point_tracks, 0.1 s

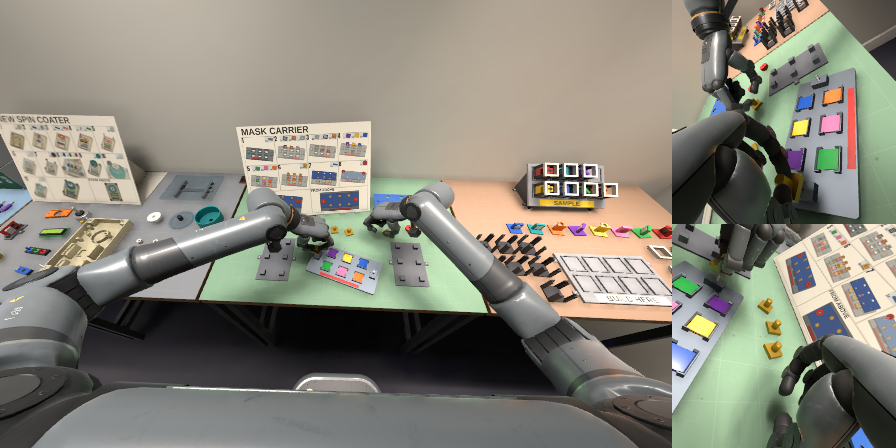R 140 26 718, 0 63 78, -83 -44 35, 8, tips 18 28 107, 25 62 108, 6 44 74, -13 40 66. L -57 72 669, 0 62 79, -96 21 -17, 0, tips 17 -34 107, 25 -56 109, 6 -45 64, -14 -43 56. Base. Camera 618, 0 -62 -78
0: (385.5, 205.5, 0.624)
1: (382.8, 233.2, 0.713)
2: (374.9, 229.3, 0.723)
3: (0.018, 0.028, 0.107)
4: (0.025, 0.062, 0.108)
5: (0.006, 0.044, 0.074)
6: (-0.013, 0.040, 0.066)
10: (313.0, 222.0, 0.574)
11: (312.7, 247.8, 0.667)
12: (319.3, 246.2, 0.670)
13: (0.017, -0.034, 0.107)
14: (0.025, -0.056, 0.109)
15: (0.006, -0.045, 0.064)
16: (-0.014, -0.043, 0.056)
base: (0.000, 0.000, 0.000)

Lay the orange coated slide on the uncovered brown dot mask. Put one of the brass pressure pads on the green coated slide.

0: (391.5, 194.2, 0.652)
1: (387.9, 222.1, 0.741)
2: (380.7, 218.5, 0.751)
3: (0.018, 0.029, 0.107)
10: (321.4, 232.2, 0.562)
11: (320.2, 257.0, 0.655)
12: (326.8, 255.5, 0.658)
13: (0.018, -0.039, 0.106)
14: (0.024, -0.051, 0.106)
16: (-0.013, -0.043, 0.056)
